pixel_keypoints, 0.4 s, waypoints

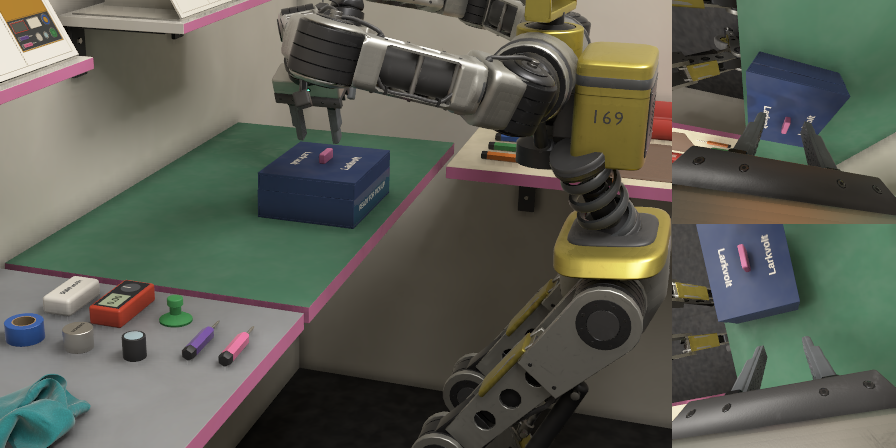R 0 -248 2079, -13 99 -2, -94 -11 31, 50. L -28 -150 1832, 12 72 68, -95 -12 30, 50. Base. Camera 639, 0 -94 -34

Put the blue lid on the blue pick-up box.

R507207500517303500481299500 L470272486460358486501364486 B500500500
